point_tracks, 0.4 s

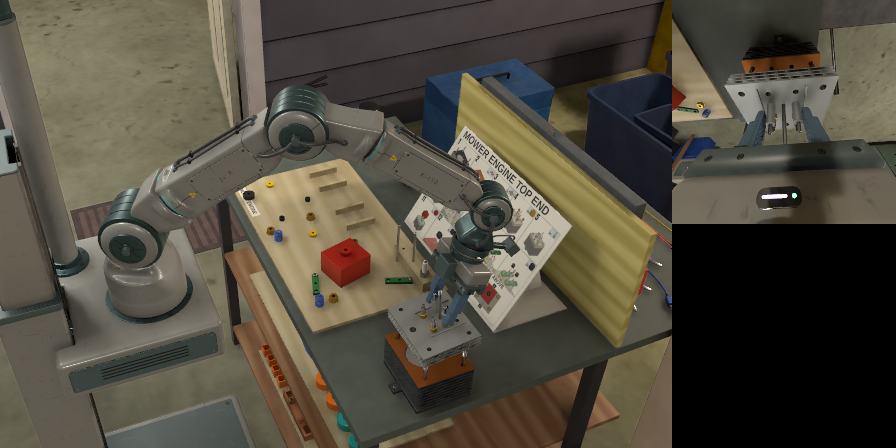R 193 153 1455, -30 82 48, 40 57 -72, 51. Base. Camera 1926, 0 -78 -62
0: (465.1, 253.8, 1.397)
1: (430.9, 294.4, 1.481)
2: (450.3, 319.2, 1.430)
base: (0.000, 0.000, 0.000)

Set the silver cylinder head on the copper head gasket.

0: (467.4, 256.7, 1.404)
1: (431.0, 298.5, 1.480)
2: (447.6, 319.9, 1.436)
